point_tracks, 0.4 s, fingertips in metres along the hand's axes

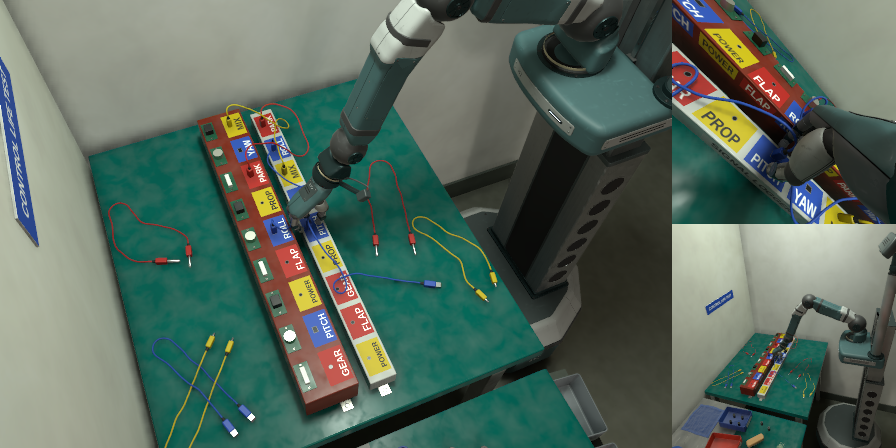R -59 0 1406, 6 49 87, -91 39 -15, 16, tips 15 26 124, 15 69 126, 6 44 71. Base. Camera 1226, 0 -55 -83
0: (302.9, 194.8, 1.302)
1: (315.9, 220.0, 1.409)
2: (301.3, 226.1, 1.403)
3 thumb: (0.015, 0.026, 0.124)
4 index: (0.015, 0.069, 0.126)
5 middle: (0.006, 0.044, 0.071)
base: (0.000, 0.000, 0.000)

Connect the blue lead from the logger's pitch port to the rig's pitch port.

0: (302.4, 191.2, 1.291)
1: (315.3, 217.0, 1.398)
2: (301.0, 223.0, 1.393)
3 thumb: (0.015, 0.025, 0.124)
4 index: (0.015, 0.068, 0.125)
5 middle: (0.006, 0.044, 0.074)
